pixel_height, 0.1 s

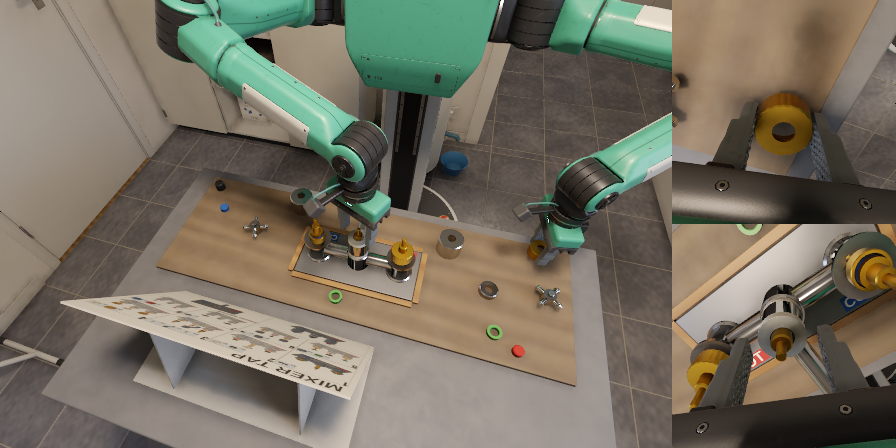R 16 600 425, 0 100 0, -74 0 67, 54. L 406 696 432, 0 100 1, 11 -1 99, 42. Base. Camera 730, -4 80 59, 100 4 0

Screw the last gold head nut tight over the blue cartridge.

R346223158500498500500 L525243055499494500490 B500500500
